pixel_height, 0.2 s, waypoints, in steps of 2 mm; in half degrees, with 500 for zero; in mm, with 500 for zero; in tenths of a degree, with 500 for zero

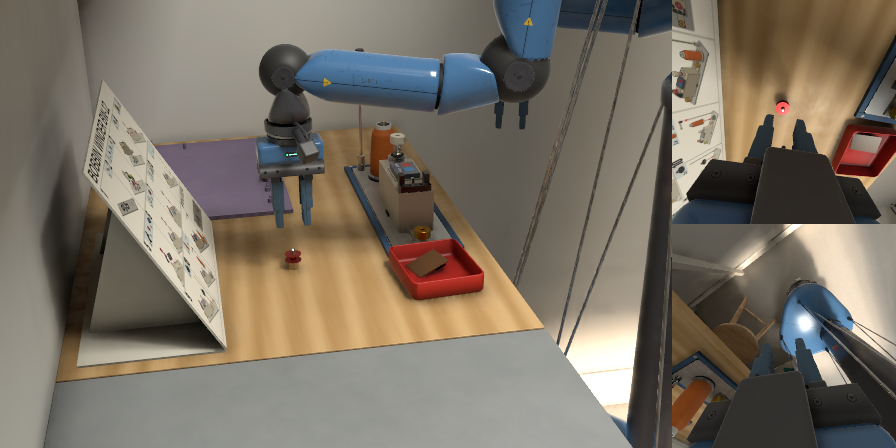R 318 568 1736, 0 100 0, 98 0 -18, 33. L -79 572 1316, 0 100 0, 99 0 17, 30. Base. Camera 1480, -1 41 91, 100 3 0

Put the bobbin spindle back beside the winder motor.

R510120456500500500500 L291221449500500500494 B500500500
